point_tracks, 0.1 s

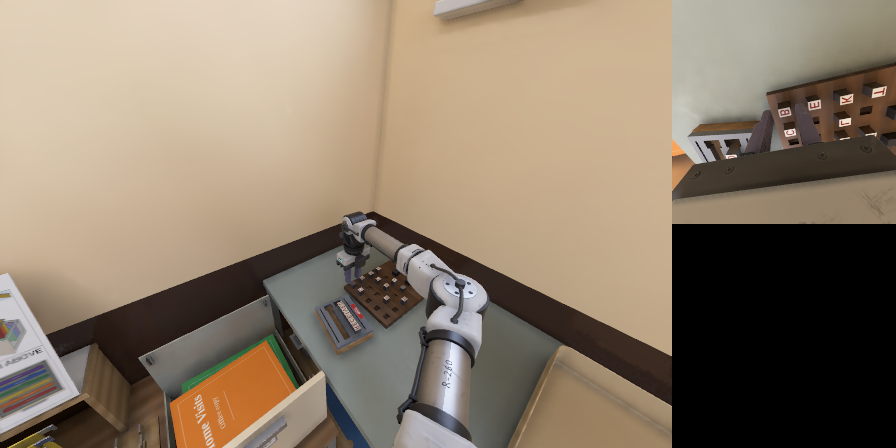R 60 192 808, 1 87 50, 80 -31 52, 32. Base. Camera 1424, 0 -87 -49
0: (352.7, 249.3, 0.748)
1: (346.1, 279.4, 0.794)
2: (357.1, 273.2, 0.821)
base: (0.000, 0.000, 0.000)

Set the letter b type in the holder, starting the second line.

0: (352.6, 251.1, 0.751)
1: (346.1, 281.0, 0.798)
2: (357.0, 274.7, 0.825)
